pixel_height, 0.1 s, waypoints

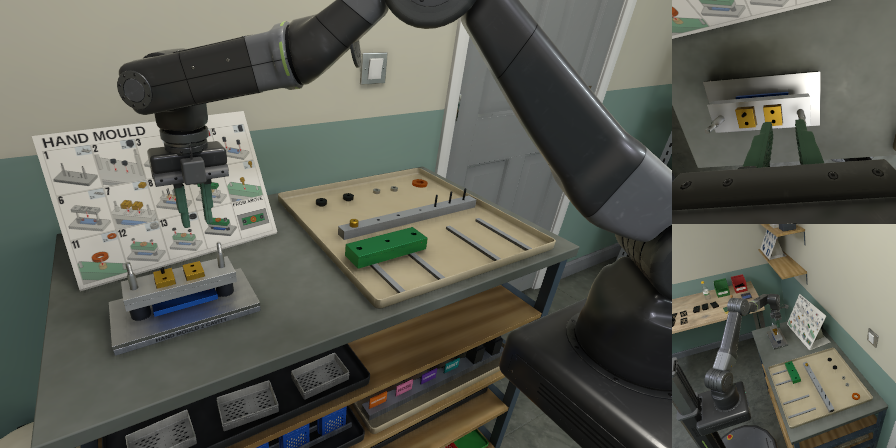R -227 325 606, -1 100 -1, 88 1 47, 26. Base. Camera 499, 1 48 88, 100 -3 0

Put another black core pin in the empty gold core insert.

R240207171501500500501 B500500499
